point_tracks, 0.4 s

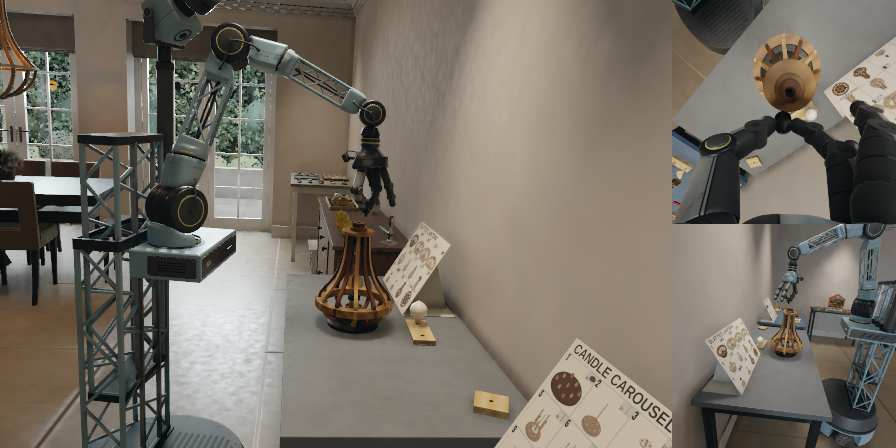R 98 -66 1671, -4 98 19, 64 -12 76, 16, tips 0 -22 176, 30 95 176, 0 17 178, -30 101 174. Base. Camera 674, 5 -98 -20
0: (368.1, 164.1, 1.648)
1: (362.6, 202.7, 1.657)
2: (369.3, 201.7, 1.684)
3: (0.000, -0.022, 0.176)
4: (0.030, 0.095, 0.176)
5: (0.000, 0.017, 0.178)
6: (-0.030, 0.101, 0.174)
base: (0.000, 0.000, 0.000)

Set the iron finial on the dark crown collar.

0: (361.8, 168.6, 1.679)
1: (357.5, 206.2, 1.694)
2: (361.4, 205.6, 1.710)
3: (0.000, -0.010, 0.171)
5: (0.000, -0.003, 0.170)
6: (-0.030, 0.100, 0.175)
